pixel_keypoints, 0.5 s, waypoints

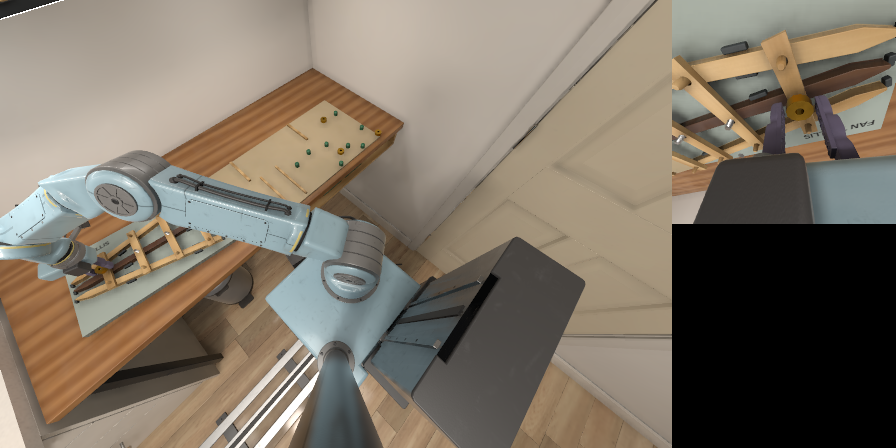R -640 116 623, 0 44 90, -87 44 -21, 31. Base. Camera 1546, 0 -44 -90

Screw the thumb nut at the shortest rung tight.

R222541500273559495265564505 B500500500
